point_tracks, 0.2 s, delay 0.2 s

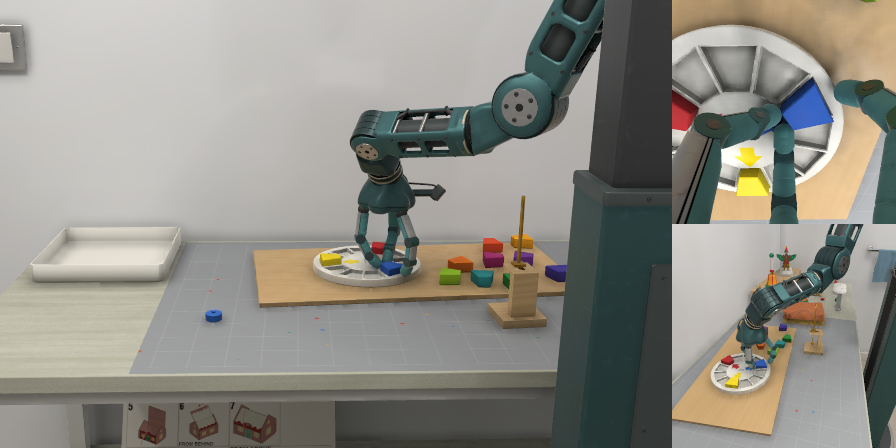R 86 62 1444, -1 96 27, -39 25 -89, 35, tips 0 -12 152, 47 27 153, -11 6 153. Base. Camera 497, 1 -96 -28
0: (385.7, 192.2, 1.411)
1: (389.0, 254.1, 1.469)
2: (378.3, 263.1, 1.419)
3: (0.000, -0.012, 0.152)
4: (0.047, 0.027, 0.153)
5: (-0.011, 0.006, 0.153)
base: (0.000, 0.000, 0.000)

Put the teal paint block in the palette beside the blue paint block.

0: (390.3, 176.5, 1.404)
1: (393.8, 239.2, 1.461)
2: (382.4, 247.7, 1.412)
4: (0.047, 0.027, 0.152)
